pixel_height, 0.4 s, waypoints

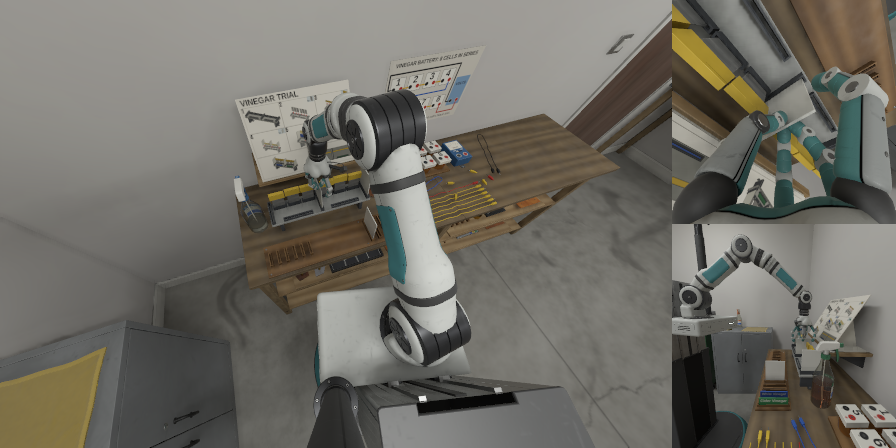R -69 692 615, -3 100 1, -94 -3 -33, 4, tips 0 -7 147, 58 -19 146, 7 9 147, -7 9 147, -59 -19 146. Base. Head -5 58. Camera 892, 0 85 53, 100 0 0

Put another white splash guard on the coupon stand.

R318184200500500500510t500492500i499500500m503504500r497504500l501500500
